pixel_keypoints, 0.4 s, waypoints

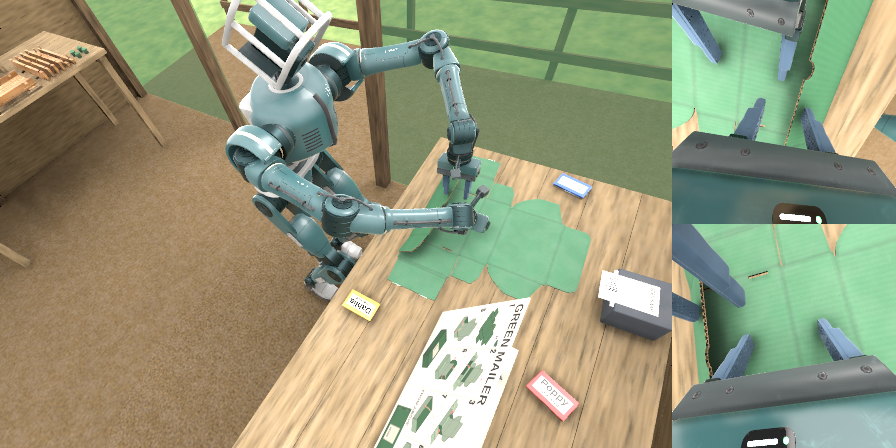R 403 -15 1083, 45 1 89, 83 36 -43, 89. L 367 -97 1100, 16 71 69, -83 -29 49, 51. Base. Camera 1744, -16 -57 -80

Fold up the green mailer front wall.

R626494513611487513650507511 L620396505607442501627450505 B500500500
